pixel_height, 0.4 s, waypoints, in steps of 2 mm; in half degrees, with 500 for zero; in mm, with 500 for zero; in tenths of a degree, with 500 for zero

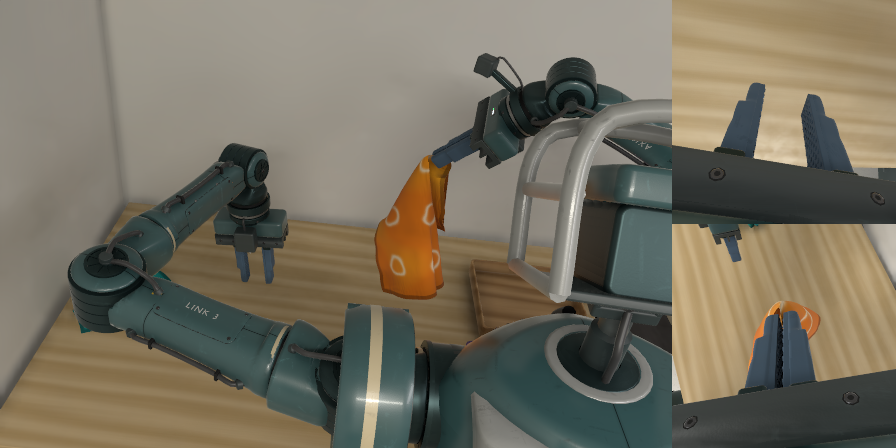R 197 449 848, -64 70 30, 24 -18 95, 2. L -75 700 852, 12 99 -2, 98 -12 -15, 31. Base. Camera 1675, 5 57 82, 100 -8 0

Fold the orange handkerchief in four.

R441138628500500500502 L264273488477482480497
